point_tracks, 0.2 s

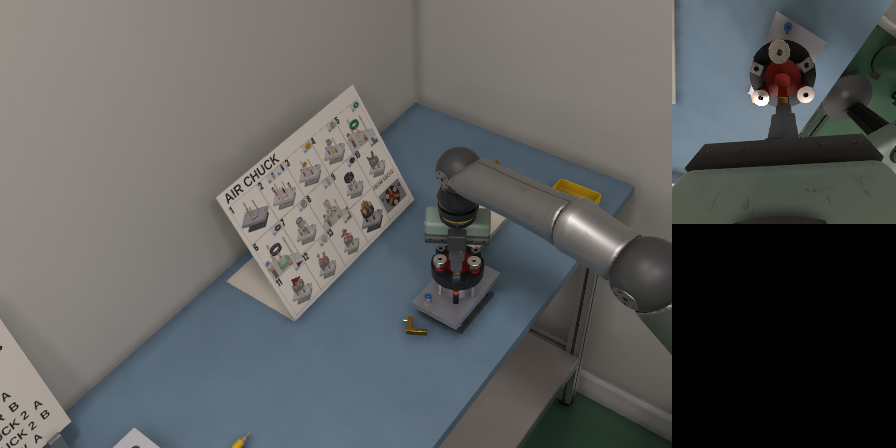R 219 71 1470, 8 71 70, 99 4 -16, 0. Base. Camera 1256, -9 -71 -70
0: (456.9, 214.9, 1.386)
1: (450.0, 262.0, 1.471)
2: (461.1, 262.5, 1.468)
base: (0.000, 0.000, 0.000)

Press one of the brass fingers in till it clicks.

0: (456.8, 213.3, 1.384)
1: (449.9, 260.7, 1.469)
2: (461.1, 261.2, 1.466)
